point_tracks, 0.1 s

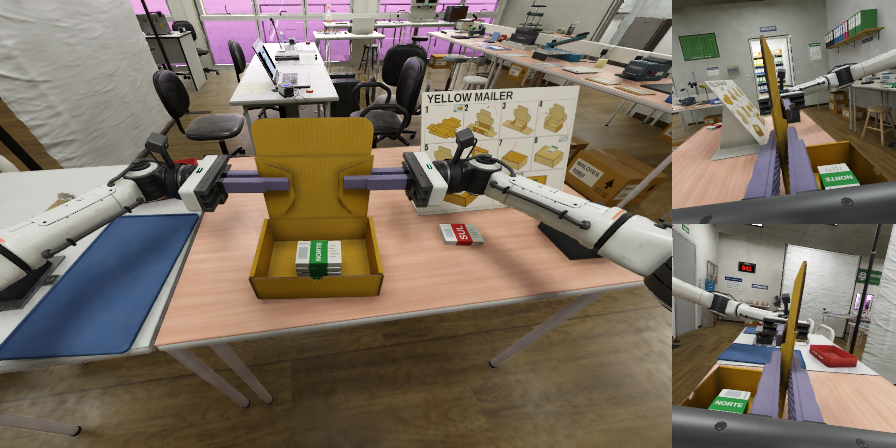R 25 -86 469, -100 3 -3, -4 -68 74, 9. L -101 -83 467, 100 -1 2, 2 68 -73, 9. Base. Head 0 44. Camera 1240, 0 -72 -70
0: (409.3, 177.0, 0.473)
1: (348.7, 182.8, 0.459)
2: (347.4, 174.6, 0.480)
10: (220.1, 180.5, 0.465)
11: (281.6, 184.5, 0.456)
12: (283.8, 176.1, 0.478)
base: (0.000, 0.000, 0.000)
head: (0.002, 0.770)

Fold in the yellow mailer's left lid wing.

0: (409.5, 176.8, 0.473)
1: (348.6, 180.6, 0.464)
2: (347.9, 175.1, 0.479)
10: (221.4, 179.2, 0.469)
11: (282.8, 181.9, 0.463)
12: (284.3, 176.2, 0.477)
